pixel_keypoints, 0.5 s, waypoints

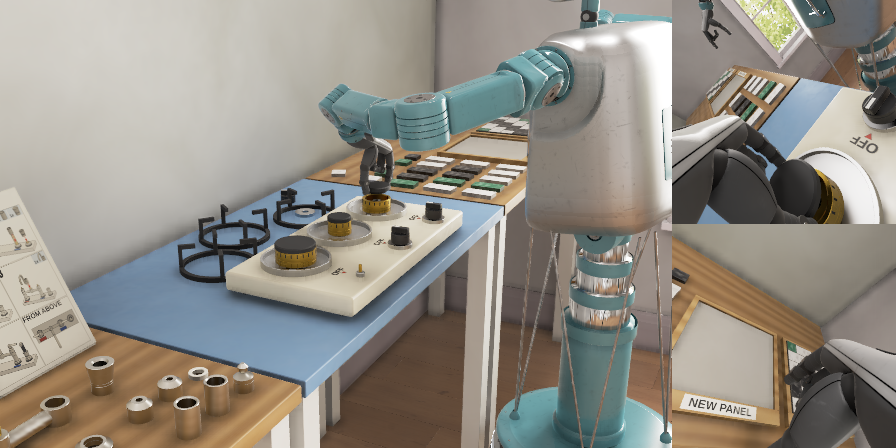R 660 -386 2387, 1 95 33, -55 -27 79, 60, tips 15 -4 124, 15 98 126, 6 44 74. L 92 -88 1832, 2 94 33, -67 26 -70, 39, tips 15 -9 124, 15 -83 125, 6 -45 64. Base. Camera 628, -2 -95 -33

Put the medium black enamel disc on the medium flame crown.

R727239500733304502714298499t500501500i500499500m500500500 L541373504534454506546448500t501485499i501514499m500500500
